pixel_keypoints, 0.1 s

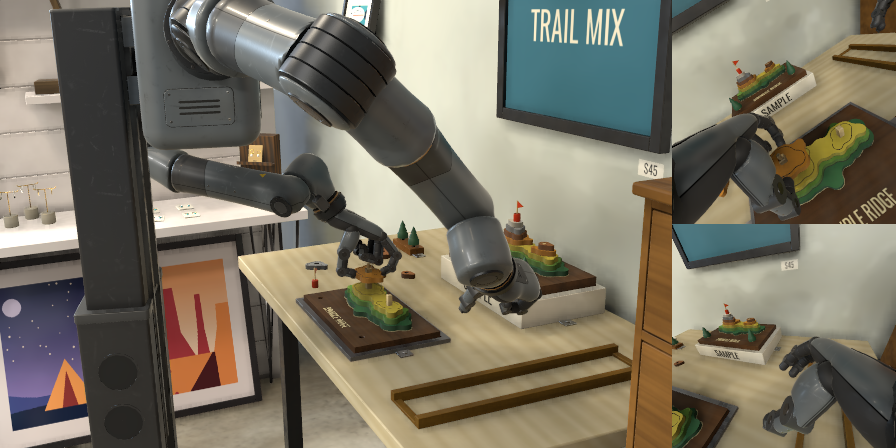R 236 118 1206, -21 55 81, 94 -12 33, 64, tips 17 6 124, 27 87 125, 6 87 125, -13 41 66. L 60 99 1480, 6 99 11, -96 9 -26, 27, tips 17 -17 108, 27 -76 109, 6 -45 64, -13 -42 57. Base. Camera 566, -3 -96 -27

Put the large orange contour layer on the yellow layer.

R684554500630620500675607499t500500500i500500500m500500500r500500500 L527486501523582502538579500t502492499i500507498m500500500r500501500
